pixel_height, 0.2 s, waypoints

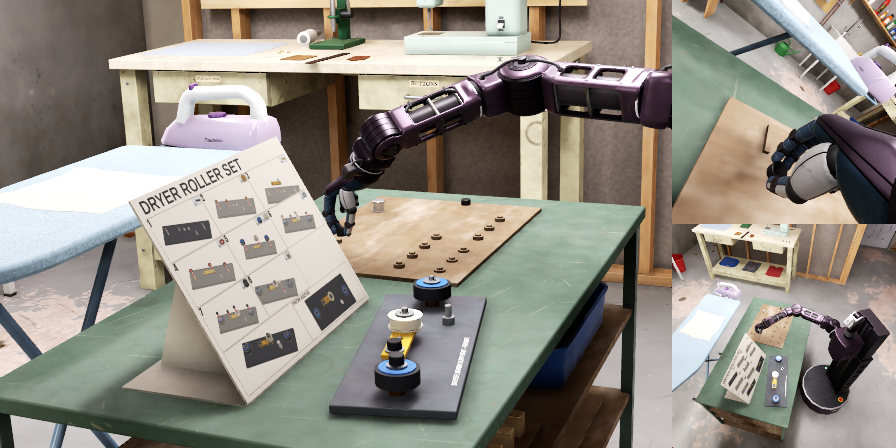R -14 548 1924, 0 100 0, -69 0 72, 13, tips 12 27 105, 20 52 105, 6 53 105, -8 33 52, -17 33 47. Base. Camera 609, -1 27 96, 100 5 0

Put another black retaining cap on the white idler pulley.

R350225080500487500487t502511496i499493498m500495498r500500498l500500499 B500500500
